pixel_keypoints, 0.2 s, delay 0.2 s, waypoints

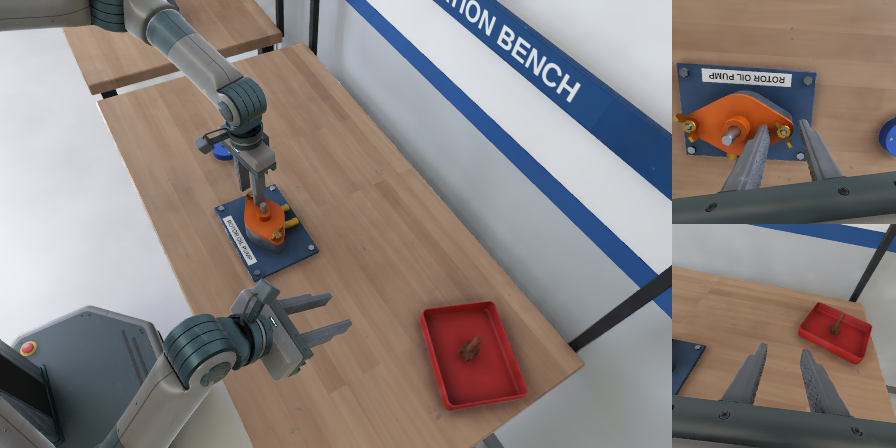R -6 148 779, 62 -3 78, 57 70 -43, 46. L -189 -71 1056, -8 57 82, -68 -63 38, 42. Camera 910, 8 -57 -82

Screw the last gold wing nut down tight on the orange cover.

R444654500 L410381476405427479423452478
